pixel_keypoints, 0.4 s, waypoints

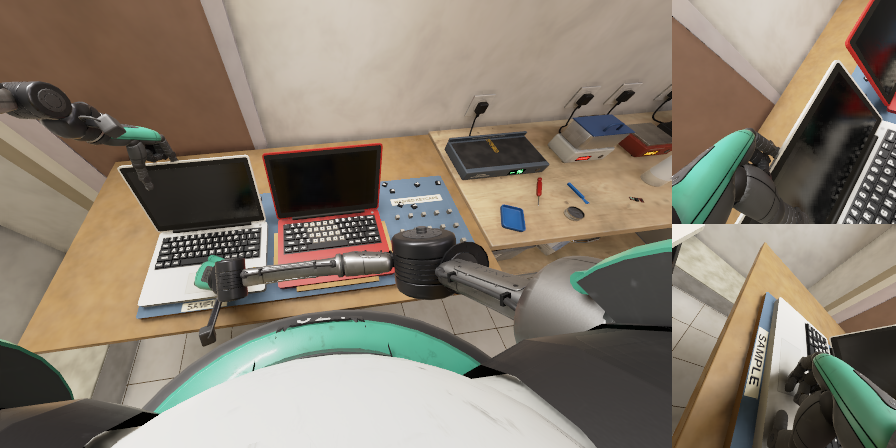R -282 156 597, 4 34 94, -97 -20 11, 14, tips 17 26 106, 18 66 106, 6 44 74, -10 40 66, -22 39 60. L -414 -123 552, -6 66 75, -31 70 -64, 51, tips 15 -2 126, 15 -90 128, 7 -45 65, -10 -42 57, -22 -41 52. Base. Head -7 58. Camera 1465, 0 -53 -85

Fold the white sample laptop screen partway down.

R369584532402594525389589527t500499501i499502502m500500500l500500500 L293359471313443481334422469t500500500i500499499m500500500r500500500l500500500 B500500500 E500500
